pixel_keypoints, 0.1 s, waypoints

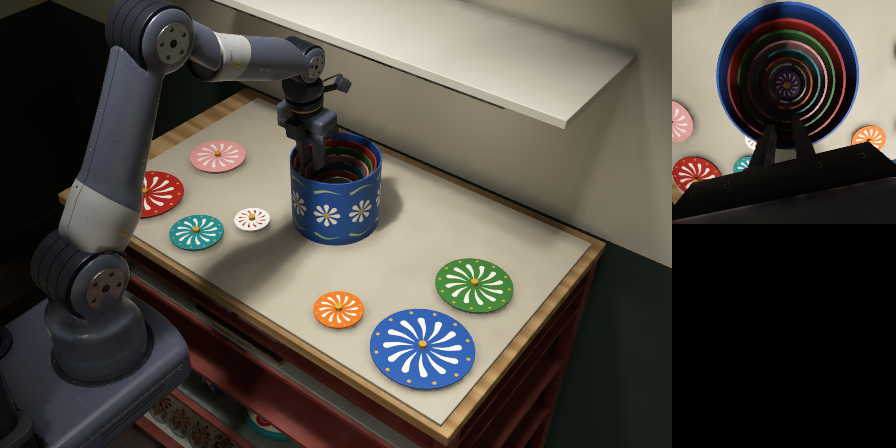R -47 -125 1504, 7 71 70, 78 40 -48, 25. Base. Camera 1038, 0 -77 -64

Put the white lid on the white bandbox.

R434335490432404491452417490 B500500500
